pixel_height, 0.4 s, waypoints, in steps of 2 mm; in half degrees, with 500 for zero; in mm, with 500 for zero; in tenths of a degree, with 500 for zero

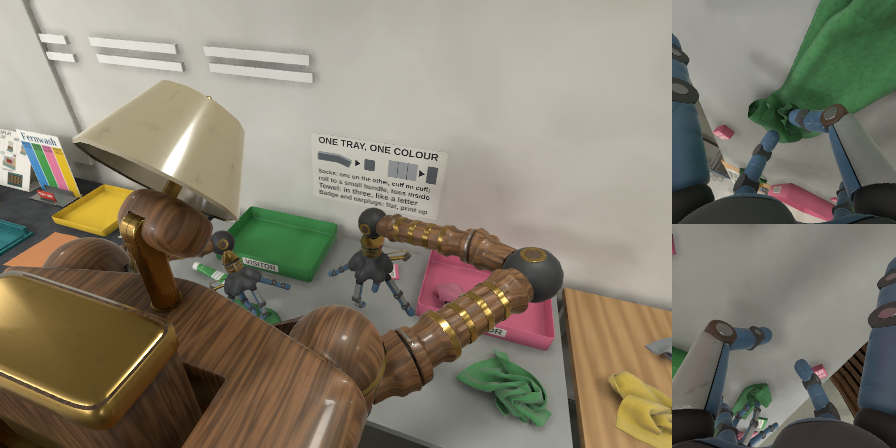R 98 910 851, 0 100 0, -58 0 -82, 52, tips 0 -36 179, 144 0 160, 0 36 179, -144 0 159. L -275 1064 911, 38 86 -33, -65 50 57, 26, tips 0 23 179, 144 0 159, 0 -23 179, -146 0 158. Base. Camera 1908, 0 60 80, 100 1 0

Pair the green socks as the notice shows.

R368294499500500500501t500500500i503500497m500501500r497500498 L256310425501500501517t500509500i502500499m500491500r500500500 B500500500
